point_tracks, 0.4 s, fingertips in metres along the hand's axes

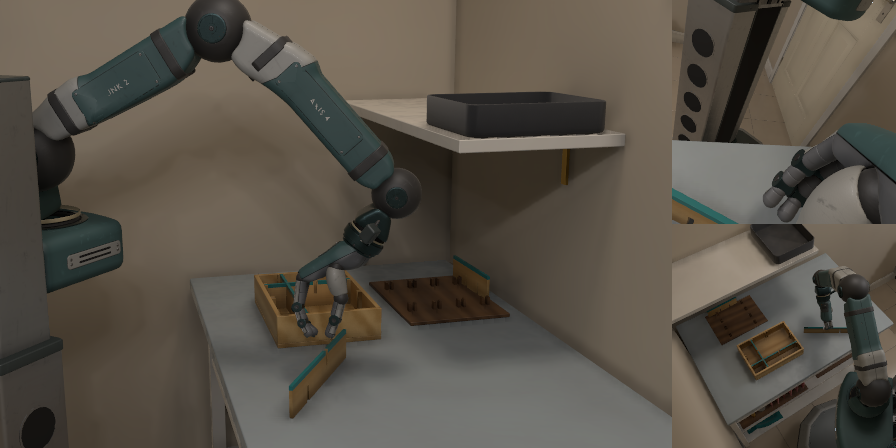R -24 159 1351, -2 100 -3, -91 -1 41, 16, tips 15 31 125, 24 63 125, 7 62 126. Base. Camera 1350, 0 -97 -22
0: (321.2, 248.5, 1.354)
1: (330.1, 327.9, 1.343)
2: (308.5, 326.5, 1.358)
3 thumb: (0.015, 0.031, 0.125)
4 index: (0.024, 0.063, 0.125)
5 middle: (0.007, 0.062, 0.126)
base: (0.000, 0.000, 0.000)

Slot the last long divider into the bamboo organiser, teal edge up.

0: (323.4, 258.1, 1.349)
1: (330.4, 337.6, 1.348)
2: (307.7, 335.1, 1.359)
4 index: (0.024, 0.063, 0.126)
5 middle: (0.007, 0.063, 0.126)
